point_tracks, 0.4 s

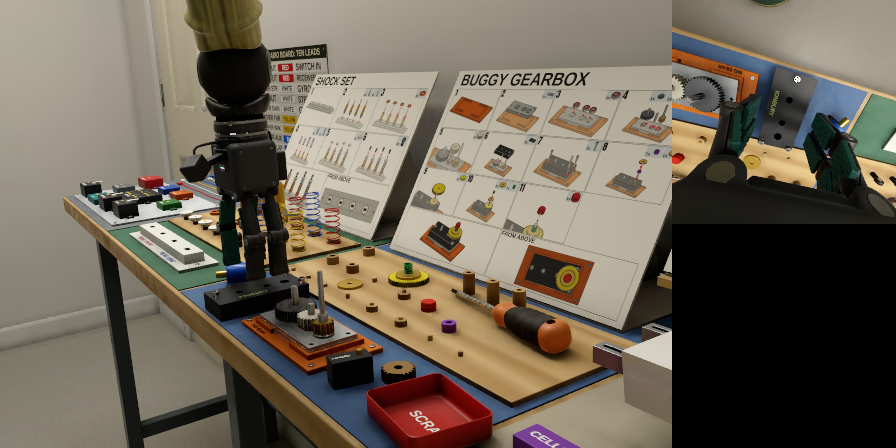R -103 42 847, 7 97 24, -49 -18 85, 68. Camera 291, -6 -97 -24
0: (243.4, 161.6, 0.818)
1: (267.2, 264.8, 0.810)
2: (239.8, 249.3, 0.884)

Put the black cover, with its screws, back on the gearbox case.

0: (245.4, 185.8, 0.825)
1: (268.9, 288.5, 0.817)
2: (241.8, 271.0, 0.891)
